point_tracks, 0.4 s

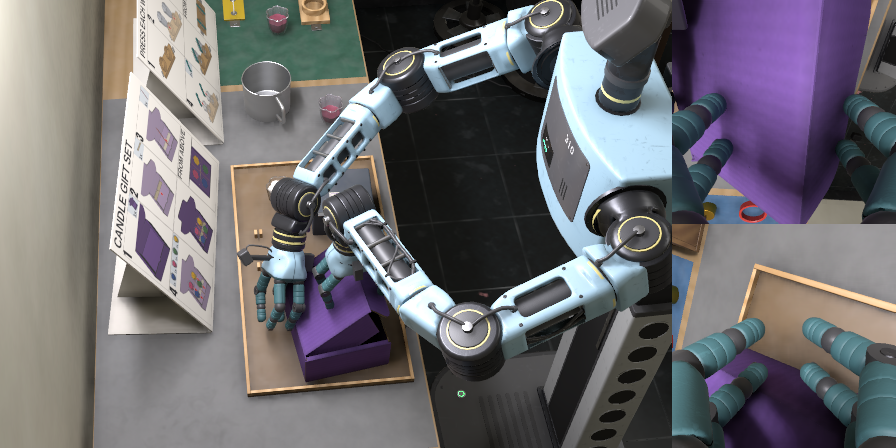R -107 169 1884, -17 96 21, -44 -27 86, 24, tips 19 -20 131, 19 20 131, -19 20 131, -19 -20 131. L 29 112 1842, 4 60 80, 96 -24 14, 77, tips 18 47 131, 19 -46 131, -19 -47 131, -19 47 131. Base. Camera 1663, 2 -62 -79
0: (285.6, 253.5, 1.858)
1: (279.9, 321.8, 1.865)
2: (270.2, 313.3, 1.903)
3: (0.019, -0.020, 0.131)
4: (0.019, 0.020, 0.131)
5: (-0.019, 0.020, 0.131)
6: (-0.019, -0.020, 0.131)
10: (349.8, 246.7, 1.747)
11: (378.1, 280.0, 1.849)
12: (324.7, 293.6, 1.836)
13: (0.018, 0.047, 0.131)
14: (0.019, -0.046, 0.131)
15: (-0.019, -0.047, 0.131)
16: (-0.019, 0.047, 0.131)
base: (0.000, 0.000, 0.000)

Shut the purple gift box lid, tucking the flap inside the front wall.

0: (285.4, 253.6, 1.858)
1: (279.6, 321.9, 1.865)
2: (270.0, 313.4, 1.903)
6: (-0.019, -0.021, 0.132)
10: (341.3, 255.6, 1.759)
11: (369.1, 288.5, 1.862)
12: (317.1, 301.7, 1.848)
13: (0.018, 0.045, 0.131)
15: (-0.019, -0.046, 0.131)
16: (-0.019, 0.045, 0.131)
